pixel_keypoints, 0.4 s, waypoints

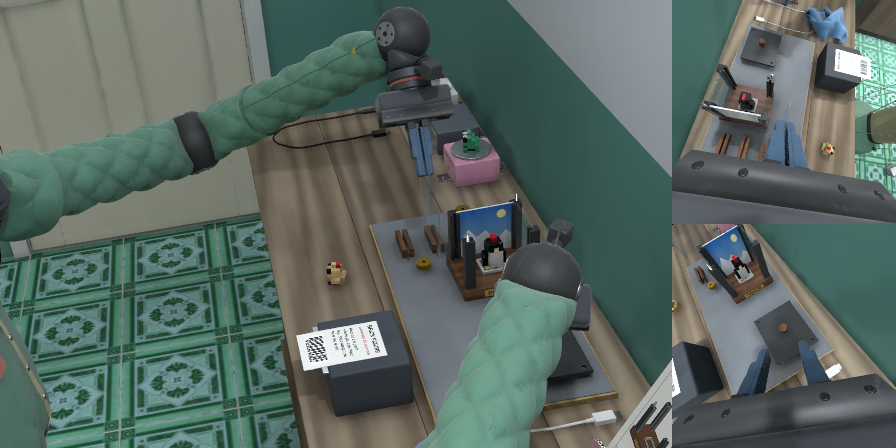R 265 127 1276, 20 30 93, 97 3 -22, 40. L 135 -85 1520, 16 99 -7, -98 15 -9, 2. Camera 1732, -9 -84 -54

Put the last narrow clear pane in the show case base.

R703613500 L606310459616430459627427459
